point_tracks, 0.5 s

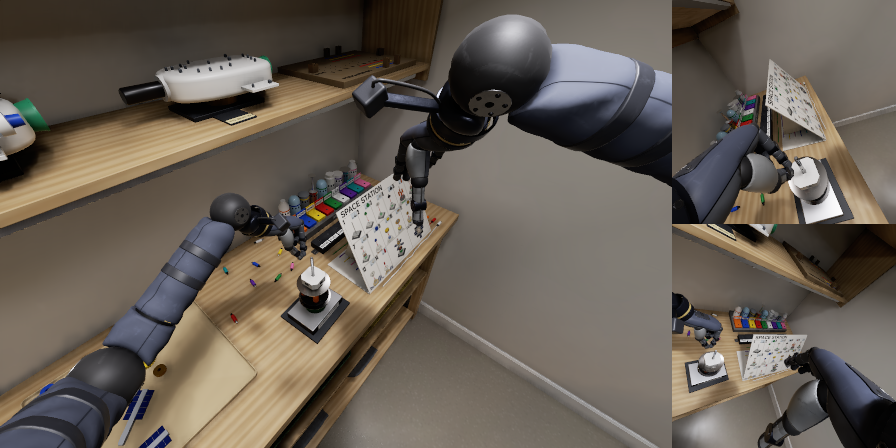R 114 -48 436, 0 76 65, -3 -65 76, 96, tips 15 -12 123, 21 106 124, 4 106 125, -13 107 122, -28 104 102. L -88 74 691, 25 80 54, -47 59 -65, 0, tips 15 -42 124, 17 -54 126, 6 -44 68, -10 -41 61, -21 -40 55. Base. Head -2 41. Camera 775, 0 -76 -65
0: (423.6, 115.1, 0.357)
1: (417.3, 215.8, 0.392)
2: (399.9, 173.4, 0.480)
3: (0.015, -0.012, 0.123)
4: (0.021, 0.106, 0.124)
5: (0.004, 0.106, 0.125)
6: (-0.013, 0.107, 0.122)
7: (-0.028, 0.104, 0.102)
10: (282.7, 213.0, 0.626)
11: (297.3, 255.3, 0.685)
12: (301.8, 250.0, 0.698)
13: (0.015, -0.042, 0.124)
14: (0.017, -0.054, 0.126)
15: (0.006, -0.044, 0.068)
16: (-0.010, -0.041, 0.061)
17: (-0.021, -0.040, 0.055)
base: (0.000, 0.000, 0.000)
head: (-0.034, 0.710)

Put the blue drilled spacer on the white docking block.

0: (423.7, 115.1, 0.357)
1: (417.3, 215.8, 0.392)
2: (400.0, 173.4, 0.480)
10: (242.0, 235.3, 0.612)
11: (262.1, 277.6, 0.669)
12: (268.1, 262.4, 0.704)
13: (0.015, -0.018, 0.124)
14: (0.016, -0.076, 0.126)
15: (0.006, -0.044, 0.072)
16: (-0.010, -0.041, 0.064)
17: (-0.021, -0.040, 0.058)
